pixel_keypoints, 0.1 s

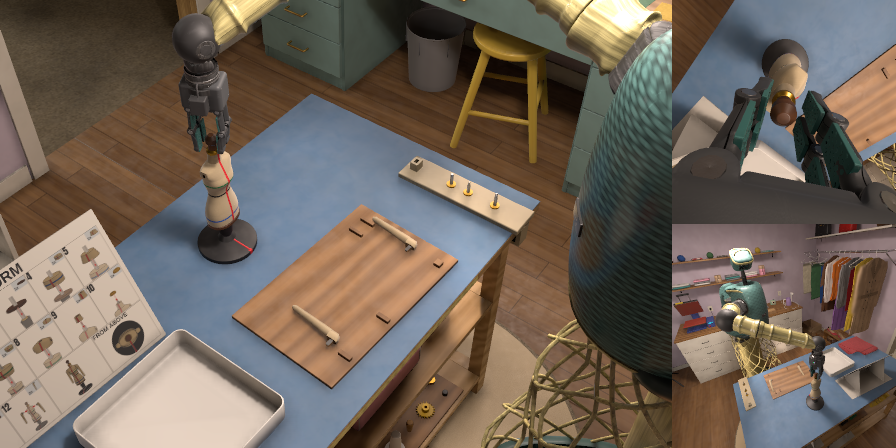R -245 -169 1692, 0 69 72, 99 12 -12, 34. Base. Camera 1400, -2 -69 -72

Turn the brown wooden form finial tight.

R368297500362374495388366505 B500500500
